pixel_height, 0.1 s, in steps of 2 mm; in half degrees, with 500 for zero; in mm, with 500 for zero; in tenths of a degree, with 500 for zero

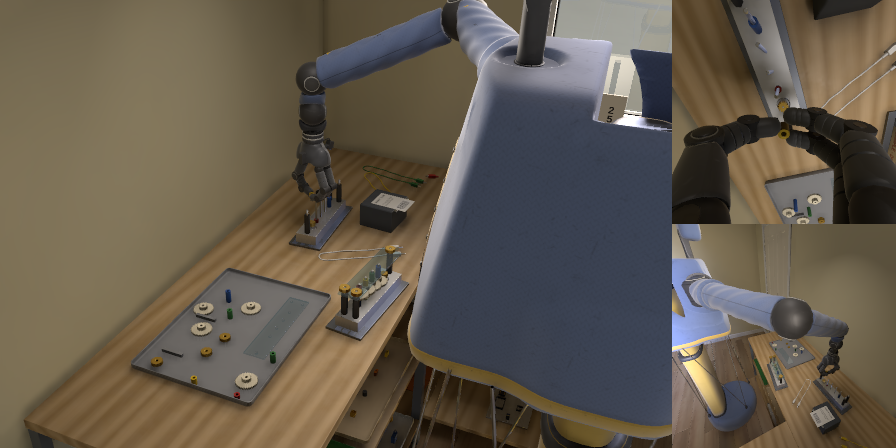R -60 986 1858, 0 100 -1, 74 -1 -68, 4, tips 0 -15 158, 15 8 159, -15 13 160. Base. Camera 1127, 0 50 87, 100 -1 0

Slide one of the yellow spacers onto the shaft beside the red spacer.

R319189068501501500496t500503499i500500500m500495497 B500500500
